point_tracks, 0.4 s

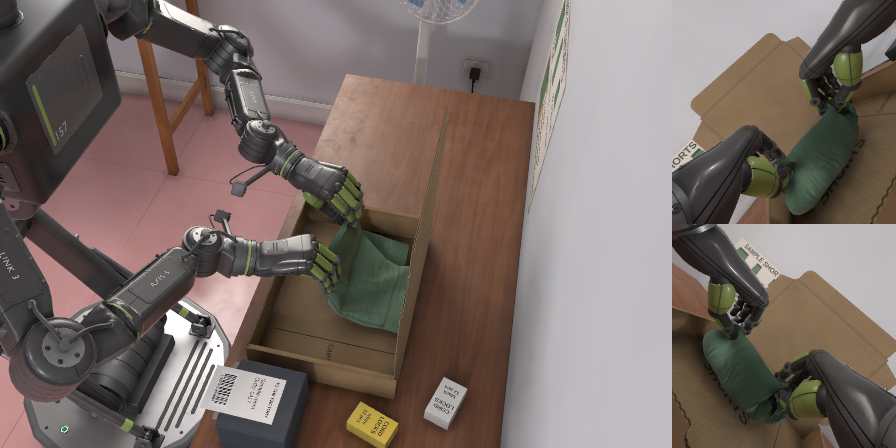R -16 92 1206, 60 58 55, 79 -53 -31, 0, tips 19 48 122, 31 58 126, 4 56 125, -13 50 121, -27 52 109. L 21 -3 1294, 56 71 43, -60 -1 80, 0, tips 20 -46 122, 16 -61 126, 4 -56 124, -13 -51 122, -28 -54 109. Base. Camera 1041, 0 -68 -73
0: (280.5, 236.9, 1.140)
1: (321.0, 279.4, 1.209)
2: (330.1, 273.5, 1.203)
3: (0.019, 0.048, 0.122)
4: (0.031, 0.058, 0.126)
5: (0.004, 0.056, 0.125)
6: (-0.013, 0.050, 0.121)
7: (-0.027, 0.052, 0.109)
10: (308.8, 173.2, 1.242)
11: (343.1, 221.3, 1.302)
12: (349.7, 221.3, 1.286)
13: (0.020, -0.046, 0.122)
14: (0.016, -0.061, 0.126)
15: (0.004, -0.056, 0.124)
16: (-0.013, -0.051, 0.122)
17: (-0.028, -0.054, 0.109)
base: (0.000, 0.000, 0.000)

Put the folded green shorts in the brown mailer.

0: (275.7, 237.6, 1.146)
1: (313.3, 280.6, 1.218)
2: (322.7, 275.0, 1.212)
3: (0.020, 0.074, 0.106)
4: (0.020, 0.037, 0.117)
5: (0.005, 0.047, 0.121)
10: (304.4, 174.4, 1.248)
11: (336.0, 222.8, 1.310)
12: (342.9, 223.2, 1.295)
13: (0.020, -0.072, 0.106)
14: (0.020, -0.037, 0.116)
15: (0.005, -0.049, 0.120)
16: (-0.013, -0.052, 0.122)
